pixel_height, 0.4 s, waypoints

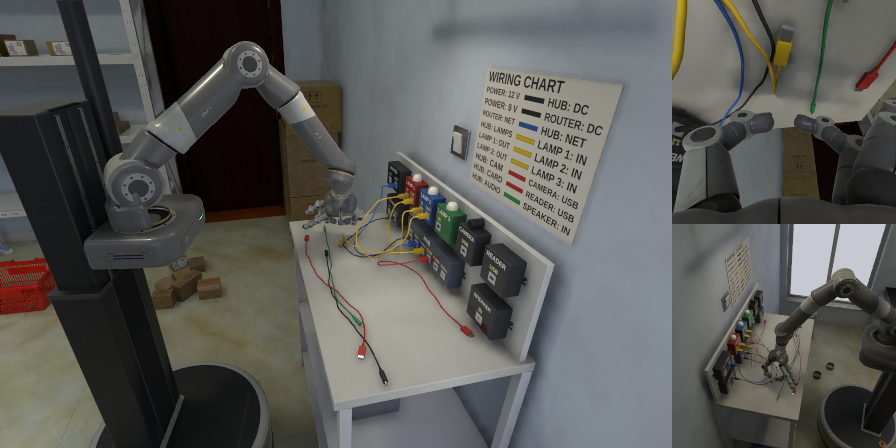R 12 607 1214, 0 87 50, -100 -3 5, 24, tips 0 -25 158, 30 123 158, 0 23 161, -30 125 157. Camera 671, 0 45 89, 100 1 0

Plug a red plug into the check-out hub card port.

R338219071500500500499t500500500i500501499m500499499r500500500
